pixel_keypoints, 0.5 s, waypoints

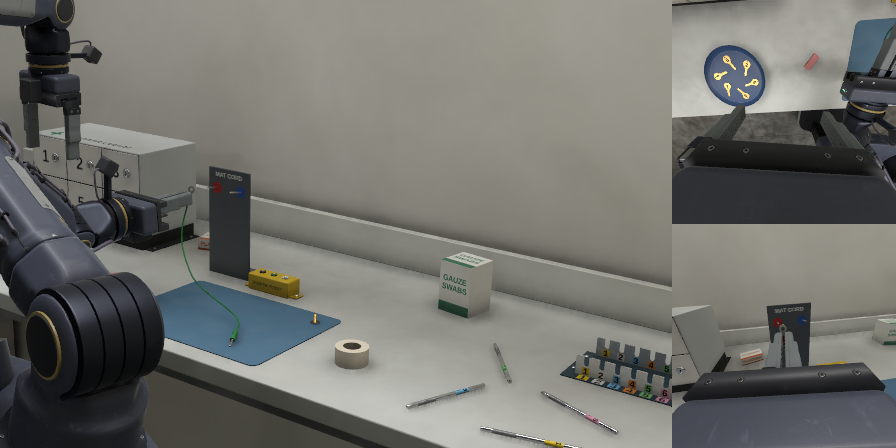R -253 -41 1639, 68 -24 70, 74 18 -65, 3. L -467 -128 1638, -3 96 27, 73 21 -65, 110. Camera 574, 3 -96 -28

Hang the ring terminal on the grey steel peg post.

R292489514349457509356461511 L214274500
